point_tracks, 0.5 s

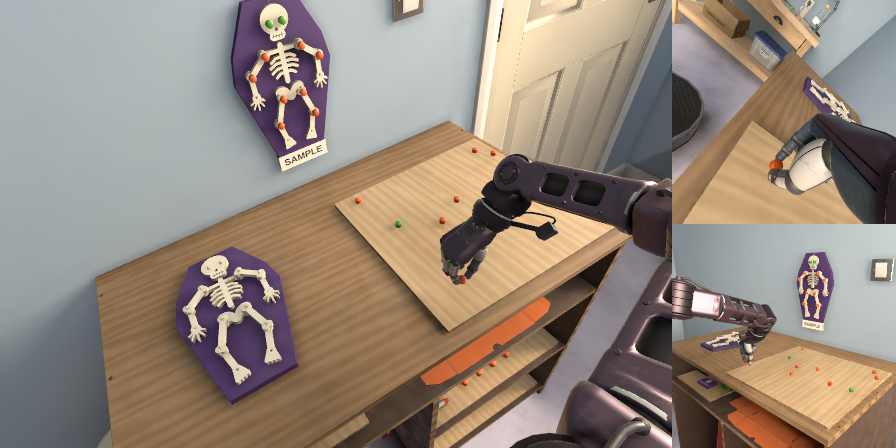R 226 95 701, 13 71 69, -92 35 -19, 4, tips 13 26 104, 14 49 106, 5 37 59, -8 34 52, -18 34 47. Base. Camera 640, -13 -71 -69
0: (467.9, 229.5, 0.617)
1: (466.4, 273.5, 0.703)
2: (454.8, 278.6, 0.698)
3: (0.013, 0.026, 0.104)
4: (0.014, 0.049, 0.106)
5: (0.005, 0.037, 0.059)
6: (-0.008, 0.034, 0.052)
7: (-0.018, 0.034, 0.047)
base: (0.000, 0.000, 0.000)

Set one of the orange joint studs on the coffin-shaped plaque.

0: (388.1, 233.5, 0.585)
1: (395.7, 279.6, 0.671)
2: (385.3, 284.1, 0.667)
3: (0.014, 0.029, 0.104)
4: (0.014, 0.047, 0.105)
5: (0.005, 0.037, 0.060)
6: (-0.008, 0.034, 0.053)
7: (-0.018, 0.034, 0.048)
